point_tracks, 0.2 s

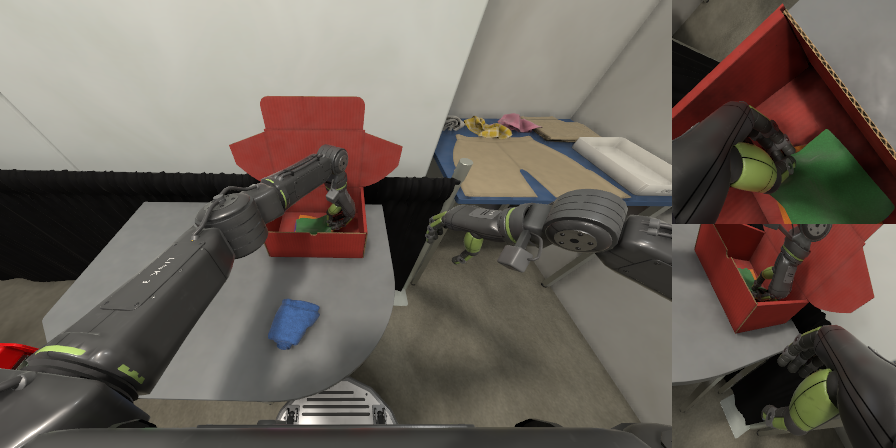R 236 52 487, -5 61 79, -58 -67 48, 50, tips 15 14 125, 21 79 125, 4 79 125, -13 80 122, -28 81 110. L -16 1 709, -50 58 64, -87 -35 -36, 0, tips 16 -44 122, 21 -58 125, 4 -55 124, -12 -51 122, -28 -53 109. Base. Head 0 48. Camera 1360, 0 -67 -74
0: (473.0, 210.9, 0.392)
1: (456.8, 258.6, 0.471)
2: (431.0, 235.7, 0.504)
3: (0.015, 0.014, 0.125)
4: (0.021, 0.079, 0.125)
5: (0.004, 0.079, 0.125)
6: (-0.013, 0.080, 0.122)
7: (-0.028, 0.081, 0.110)
10: (350.5, 198.6, 0.632)
11: (327.3, 222.4, 0.706)
12: (332.8, 224.5, 0.713)
13: (0.016, -0.044, 0.122)
14: (0.021, -0.058, 0.125)
15: (0.004, -0.055, 0.124)
16: (-0.012, -0.051, 0.122)
17: (-0.028, -0.053, 0.109)
base: (0.000, 0.000, 0.000)
head: (-0.001, 0.837)

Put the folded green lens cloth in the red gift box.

0: (473.1, 210.9, 0.392)
1: (456.8, 258.6, 0.471)
2: (431.1, 235.7, 0.504)
3: (0.015, 0.015, 0.125)
4: (0.021, 0.078, 0.125)
7: (-0.028, 0.082, 0.110)
10: (352.5, 199.4, 0.635)
11: (329.1, 222.9, 0.709)
12: (334.6, 225.1, 0.716)
13: (0.017, -0.056, 0.117)
14: (0.020, -0.048, 0.122)
15: (0.004, -0.052, 0.123)
16: (-0.012, -0.052, 0.122)
17: (-0.028, -0.054, 0.109)
